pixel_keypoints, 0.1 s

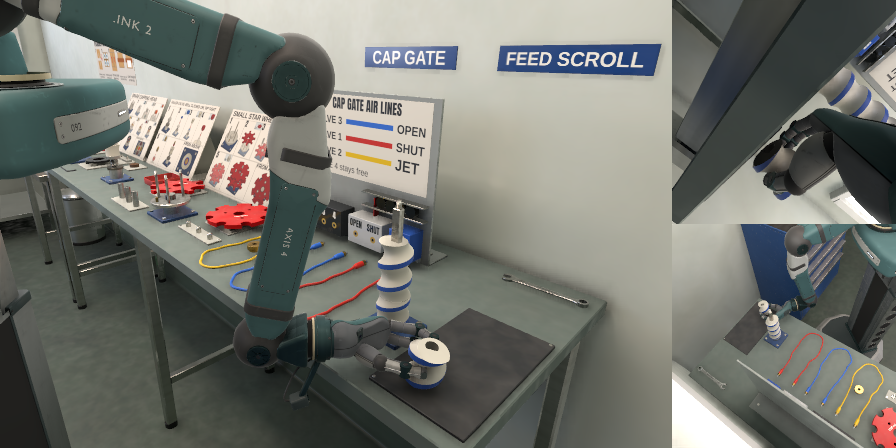R 127 192 623, 85 23 -48, 53 -30 80, 39, tips 15 18 124, 24 69 125, 7 74 125. Camera 1268, 1 -93 -36

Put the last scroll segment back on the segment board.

R514665508581721520592696500t501520496i499494499m500487496
